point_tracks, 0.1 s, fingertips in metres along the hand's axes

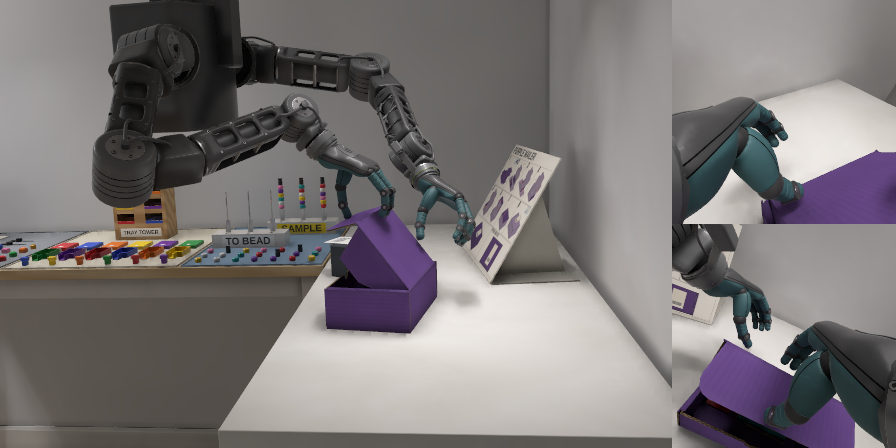R 58 -26 1462, 17 96 23, 93 -8 -35, 62, tips 15 9 124, 21 85 125, 4 86 125, -12 85 122. L 203 20 1497, -23 89 -40, -90 -4 44, 59, tips 14 -10 124, 22 -84 125, 4 -84 126, -13 -84 121. Base. Camera 422, -5 -98 -17
0: (355.1, 148.1, 1.435)
1: (345.2, 211.3, 1.477)
2: (385.6, 207.7, 1.448)
3 thumb: (0.015, 0.009, 0.124)
4 index: (0.021, 0.085, 0.125)
5 middle: (0.004, 0.086, 0.125)
6 ring: (-0.012, 0.085, 0.122)
10: (449.0, 180.4, 1.545)
11: (419.2, 232.4, 1.515)
12: (457.8, 234.1, 1.479)
13 thumb: (0.014, -0.010, 0.124)
14 index: (0.022, -0.084, 0.125)
15 middle: (0.004, -0.084, 0.126)
16 ring: (-0.013, -0.084, 0.121)
base: (0.000, 0.000, 0.000)

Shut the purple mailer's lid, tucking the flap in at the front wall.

0: (354.9, 148.1, 1.434)
1: (345.2, 211.3, 1.476)
2: (385.4, 207.6, 1.448)
3 thumb: (0.015, 0.008, 0.124)
4 index: (0.021, 0.086, 0.125)
6 ring: (-0.012, 0.086, 0.121)
10: (463.2, 198.4, 1.542)
11: (433.9, 250.9, 1.512)
12: (472.8, 253.0, 1.477)
16 ring: (-0.013, -0.084, 0.122)
